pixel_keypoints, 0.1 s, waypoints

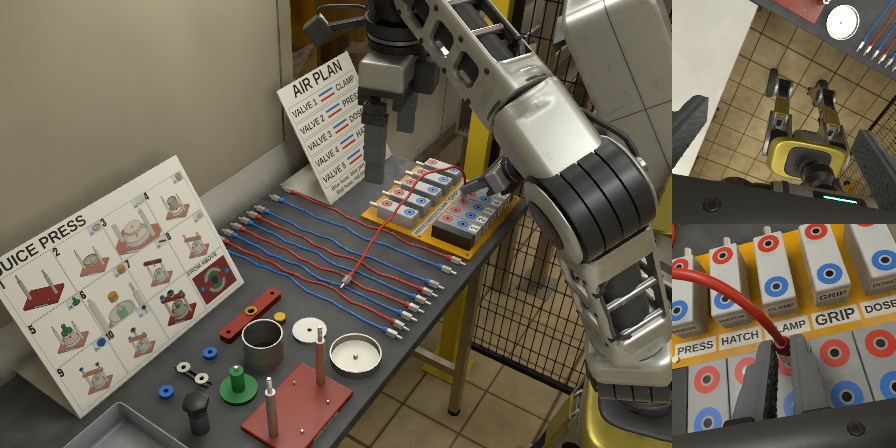R 307 -85 1553, -60 28 75, 58 -49 65, 11. L 63 -89 767, 0 80 60, 35 -56 75, 110. Base. Camera 952, 0 -80 -60

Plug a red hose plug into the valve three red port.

R672415499630446501634439497 L561231498 B500500500
